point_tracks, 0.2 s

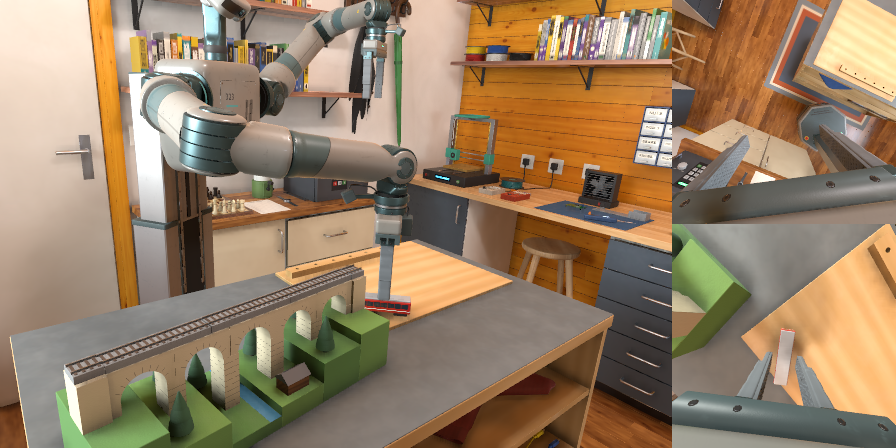R 101 133 969, -4 95 29, 15 -29 95, 43. L 122 -431 1554, -4 96 29, -35 26 -90, 128. Base. Camera 470, 4 -96 -29
0: (387.6, 232.4, 0.934)
1: (382.9, 293.7, 0.939)
2: (384.3, 281.0, 0.999)
10: (373.8, 55.4, 1.519)
11: (365.1, 93.8, 1.487)
12: (377.5, 93.4, 1.620)
base: (0.000, 0.000, 0.000)

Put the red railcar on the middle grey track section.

0: (388.1, 238.0, 0.935)
1: (383.4, 298.7, 0.943)
2: (384.7, 286.5, 0.999)
10: (373.9, 55.4, 1.519)
11: (365.1, 93.8, 1.487)
12: (377.5, 93.5, 1.620)
